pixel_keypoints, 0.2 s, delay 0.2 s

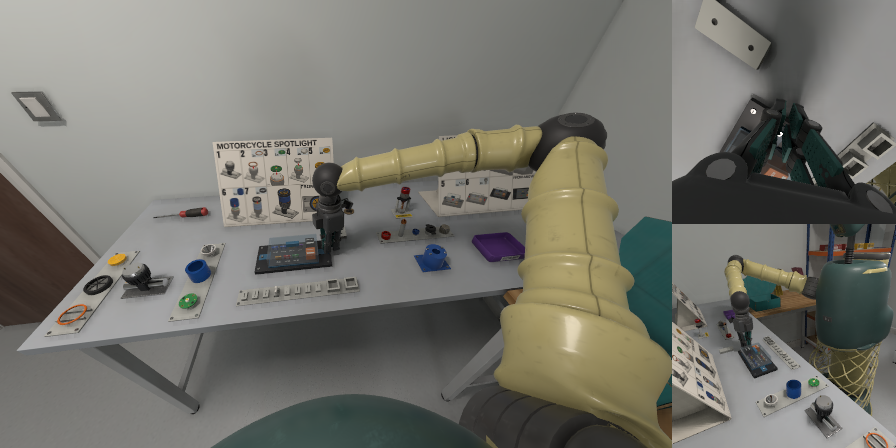R -17 68 714, 0 77 63, 42 57 -70, 8. Base. Head -20 39. Camera 534, 0 -78 -63

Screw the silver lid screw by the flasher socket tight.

R493490484495533481492538489 B500500500
